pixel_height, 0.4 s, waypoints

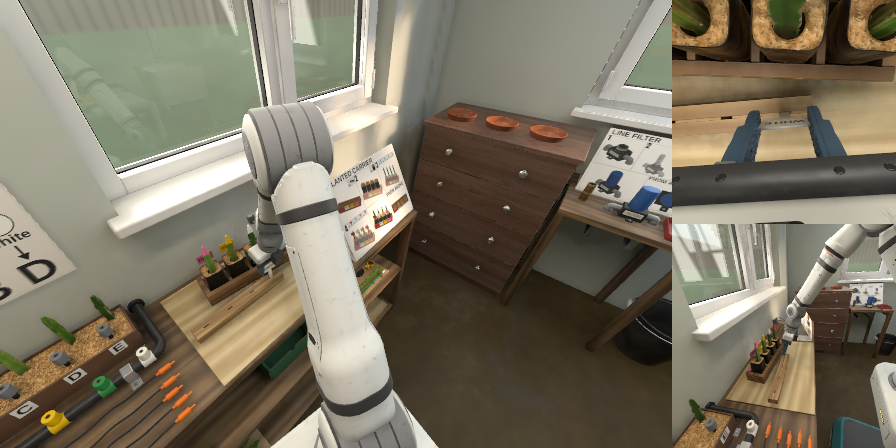R -209 643 576, -21 96 18, 66 0 75, 46. Camera 730, 0 64 77, 100 0 0

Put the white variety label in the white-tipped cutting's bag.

R267263095500500500491
